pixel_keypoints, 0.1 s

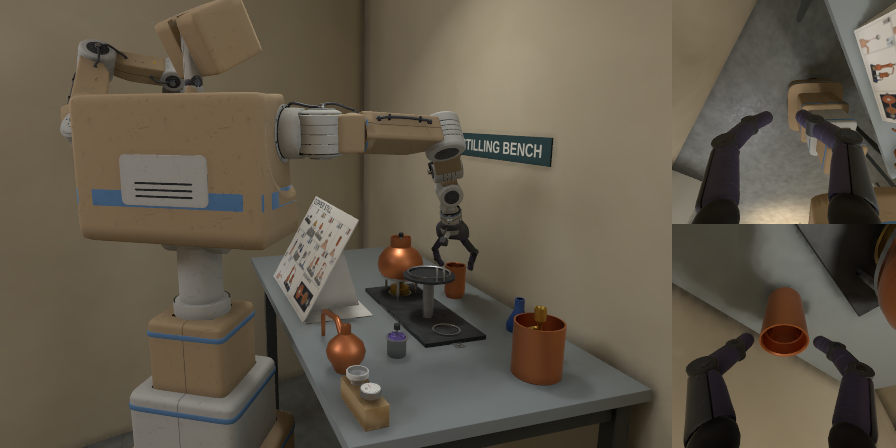R 347 116 1506, 19 86 48, -85 -10 52, 70, tips 0 -44 146, 0 43 147. L -475 -152 1583, 1 98 21, 97 4 -24, 26, tips 0 22 146, 0 -21 147. Base. Camera 525, -1 -98 -21

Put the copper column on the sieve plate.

R614510501631565503604559500t500505500i500495500 L342365500351425501339424499t500500500i500501500 B500500500
